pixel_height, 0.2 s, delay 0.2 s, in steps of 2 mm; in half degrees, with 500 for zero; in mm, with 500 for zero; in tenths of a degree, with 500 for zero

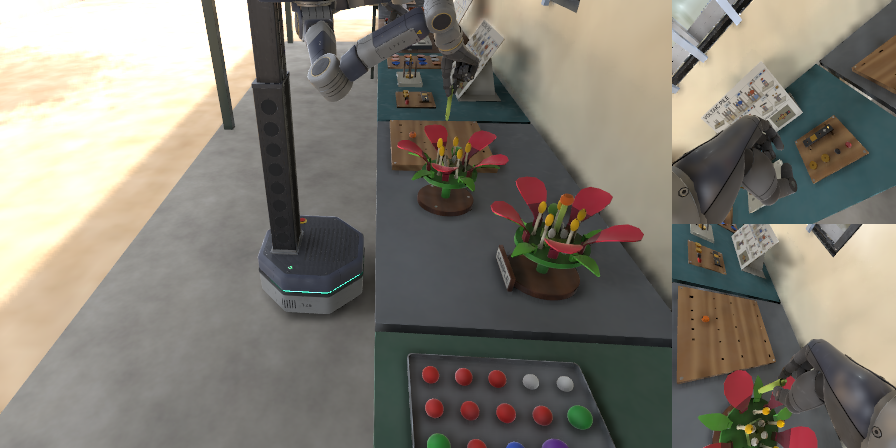R 306 379 1139, 0 100 1, 75 -1 66, 1, tips 15 34 124, 16 56 125, 6 45 63, -10 42 56, -22 42 51. L 266 407 1945, -1 100 0, -100 -1 9, 11, tips 17 -28 107, 17 -65 108, 6 -43 74, -10 -40 66, -21 -39 59. Base. Camera 1519, -1 58 81, 100 2 0

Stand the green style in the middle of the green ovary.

R456119544499500500499t501510497i502490497m500500500r500500501l500500500 L399034556500500500501t500500500i501500500m500500500r500500500l500500500 B500500500
